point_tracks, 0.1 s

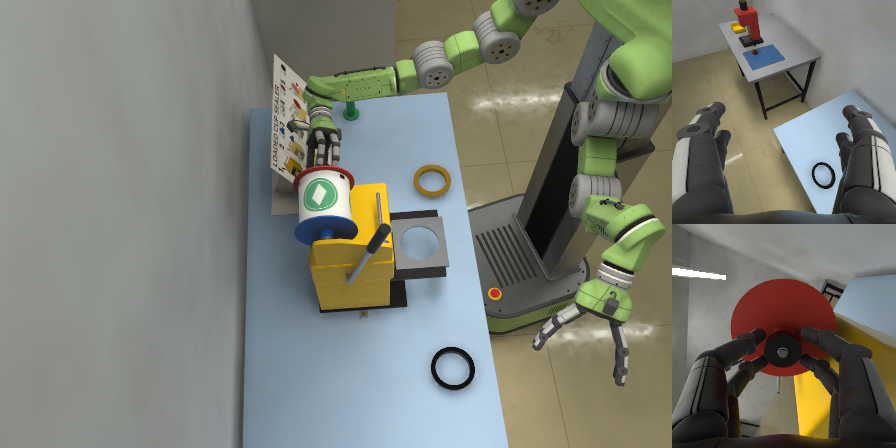R -31 -133 1537, 5 87 -48, -32 47 82, 38, tips 18 -27 147, 18 27 147, -18 27 147, -18 -27 147. L 441 244 1129, -32 93 19, -89 -36 27, 126, tips 18 74 147, 18 -74 147, -18 -74 147, -18 74 147. Base. Camera 1667, -7 -48 -87
0: (320.4, 130.6, 1.595)
1: (326.0, 162.9, 1.514)
2: (318.9, 175.6, 1.561)
3: (0.018, -0.027, 0.147)
4: (0.018, 0.027, 0.147)
5: (-0.018, 0.027, 0.147)
6: (-0.018, -0.027, 0.147)
10: (604.0, 297.4, 1.107)
11: (538.1, 340.4, 1.149)
12: (618.1, 374.4, 1.109)
13: (0.018, 0.074, 0.147)
14: (0.018, -0.074, 0.147)
15: (-0.018, -0.074, 0.147)
16: (-0.018, 0.074, 0.147)
base: (0.000, 0.000, 0.000)

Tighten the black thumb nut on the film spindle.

0: (320.4, 130.3, 1.595)
1: (330.5, 164.4, 1.521)
2: (314.4, 174.0, 1.554)
3: (0.018, -0.026, 0.147)
4: (0.018, 0.026, 0.147)
5: (-0.018, 0.026, 0.147)
10: (604.1, 297.2, 1.107)
11: (538.2, 340.2, 1.149)
12: (618.2, 374.2, 1.109)
